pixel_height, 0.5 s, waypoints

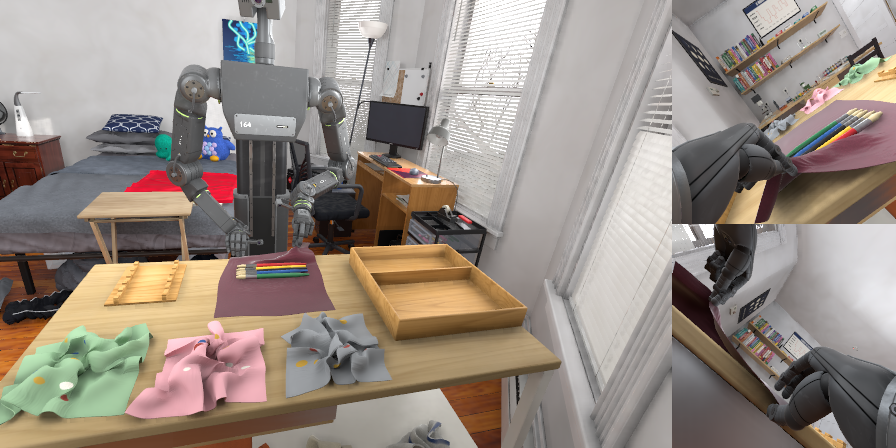R -253 499 932, 23 41 -89, 10 -91 -39, 16, tips 13 23 105, 18 52 106, 3 51 106, -10 50 102, -24 53 92. L -87 449 941, -5 88 -46, -22 44 87, 0, tips 8 -50 101, 18 -39 104, 5 -63 104, -9 -36 47, -18 -35 43. Base. Camera 499, 3 37 93, 100 -8 0

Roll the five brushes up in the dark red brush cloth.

R240255000500500500484t500509500i500489499m500489499r500490500l500490500 L295243049t506491496i498509496m500500500r500500500l501501501 B500500500
